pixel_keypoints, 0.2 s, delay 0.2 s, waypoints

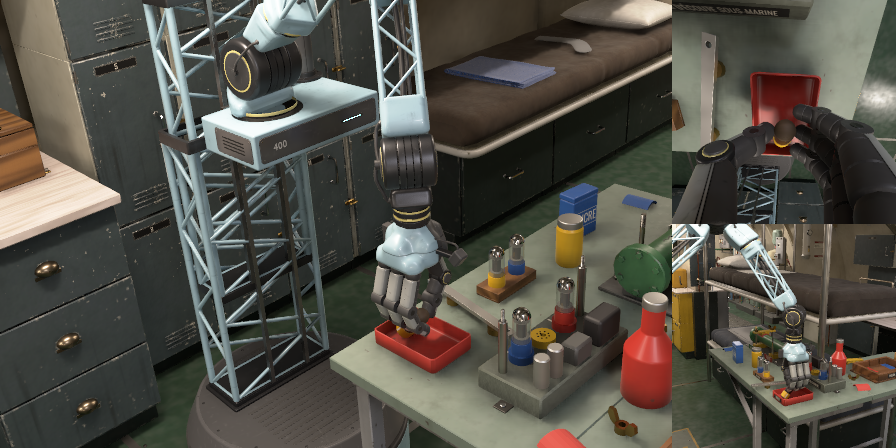R 140 150 1361, 10 89 45, -74 37 -56, 25, tips 0 -24 176, 30 20 177, 0 24 179, -30 20 177. Camera 826, -9 -89 -45

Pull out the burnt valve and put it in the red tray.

R585557498595643494583654501t500504499i500500500m500492498r500500500
